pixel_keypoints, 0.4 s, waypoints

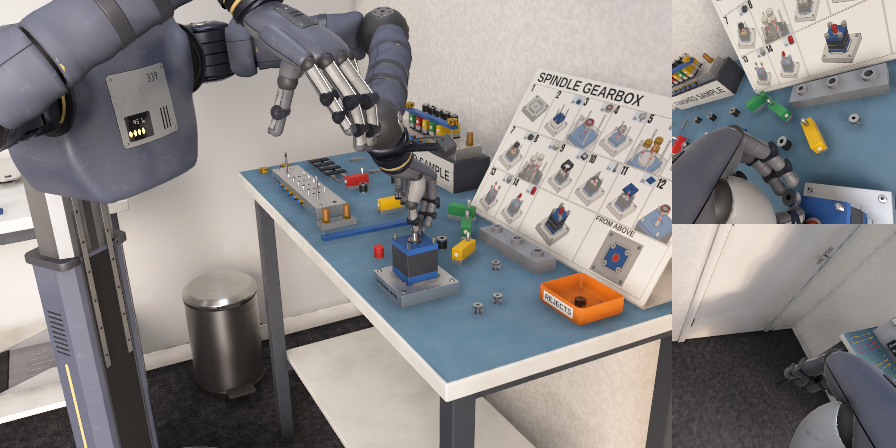R -15 -100 747, 5 92 38, 87 14 -47, 96, tips 15 -12 123, 21 106 124, 4 106 125, -13 107 122, -28 104 102. L 145 -2 1207, 6 92 38, -52 35 -78, 17, tips 15 -31 124, 24 -63 125, 7 -62 125, -10 -40 66, -21 -39 59. Base. Camera 575, -5 -92 -38

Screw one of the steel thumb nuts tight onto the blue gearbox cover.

R478185501 L581398501579502503585492500t500500500i500500500m500501500r500500499l500500500 B500500500
